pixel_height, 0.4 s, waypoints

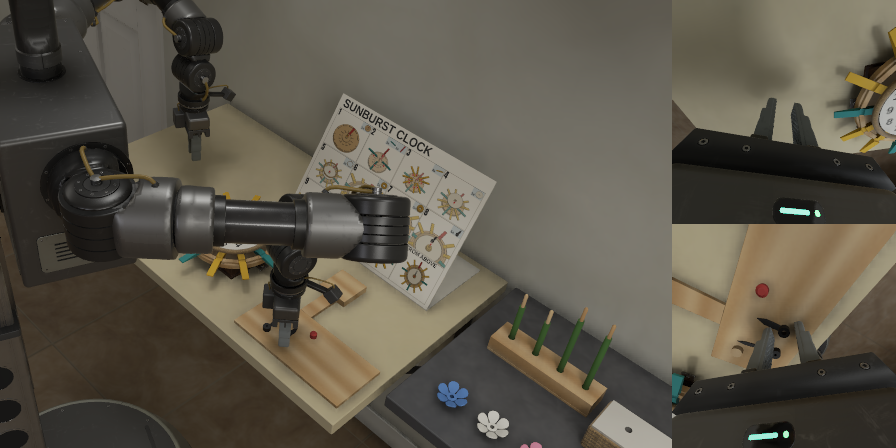R 14 1114 1025, 0 100 0, -2 0 -100, 30. L -222 1040 1500, 0 100 0, 34 0 -94, 22. Base. Camera 1138, 6 63 77, 99 -10 0

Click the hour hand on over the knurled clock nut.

R283332024500500500478 L194151098501501500500 B500500500
